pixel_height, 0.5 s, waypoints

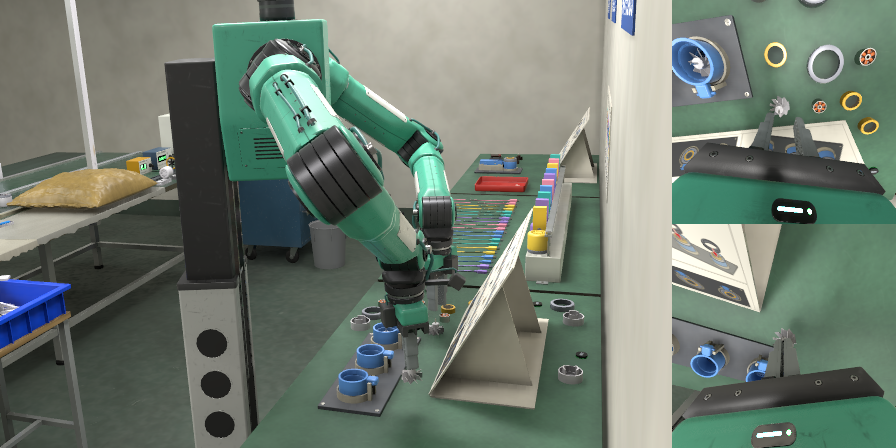R 106 584 1202, 6 100 1, 16 0 -99, 2. L 198 613 1551, 0 100 0, 59 1 81, 30. Base. Camera 684, -1 26 97, 100 5 0

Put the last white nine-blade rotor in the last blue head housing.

R363350096501508500498 L436301071 B500500500
